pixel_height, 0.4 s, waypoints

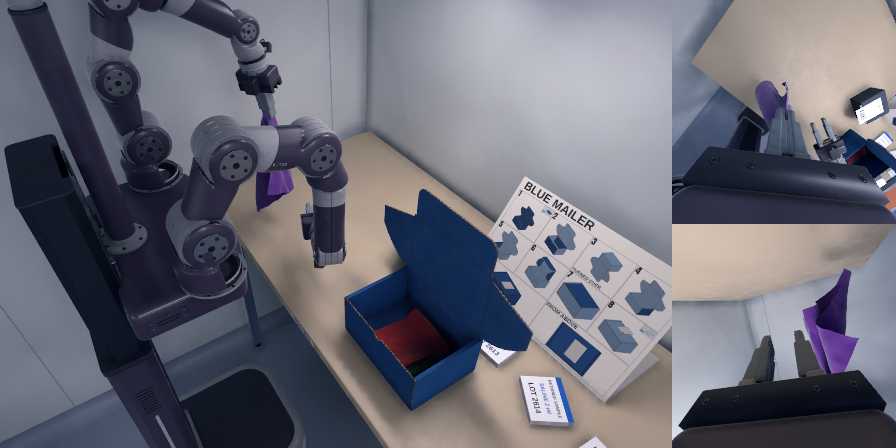R -71 797 981, -17 24 96, -99 0 -17, 30. L -186 596 1124, 15 99 9, 90 -10 -41, 2. Base. Camera 951, -2 66 75, 100 3 0

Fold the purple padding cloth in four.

R316207153 L268111356500500500498
